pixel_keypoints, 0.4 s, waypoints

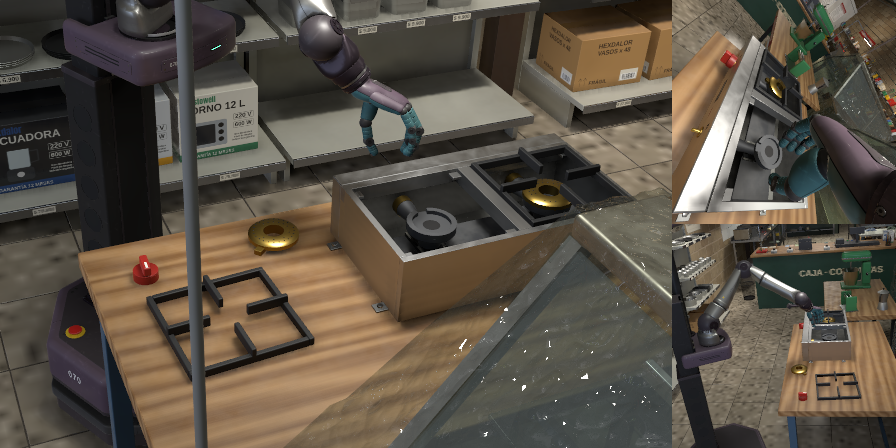R 95 -136 1822, 4 93 36, 100 -7 7, 41, tips 15 20 124, 21 75 125, 4 77 125, -12 78 122, -28 80 109. Base. Camera 1126, 4 -83 -56

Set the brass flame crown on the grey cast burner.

R508274518497377505528369520t500496500i500503500m500500500r500500500l500500500 B500500500
